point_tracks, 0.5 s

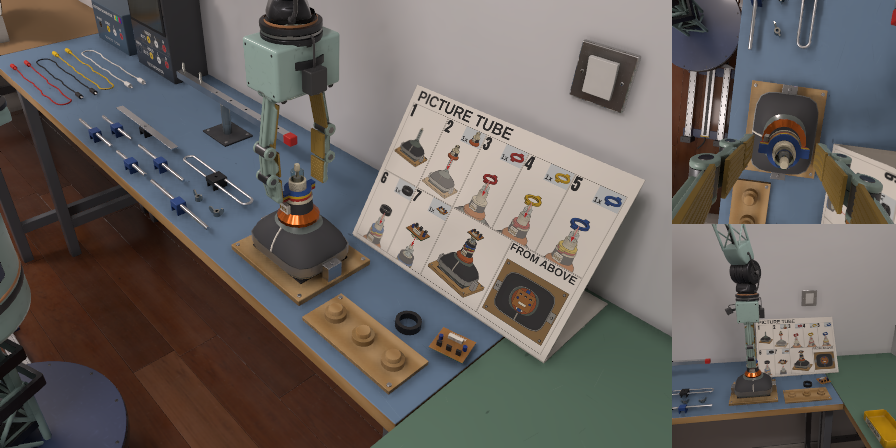R -65 -78 1007, 0 80 60, 75 -39 53, 82. Base. Camera 710, 1 -80 -60
0: (293.5, 109.9, 0.936)
1: (271.3, 187.1, 0.980)
2: (319.6, 165.6, 1.035)
base: (0.000, 0.000, 0.000)

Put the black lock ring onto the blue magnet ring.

0: (297.1, 100.7, 0.920)
1: (273.4, 178.8, 0.966)
2: (324.3, 158.8, 1.017)
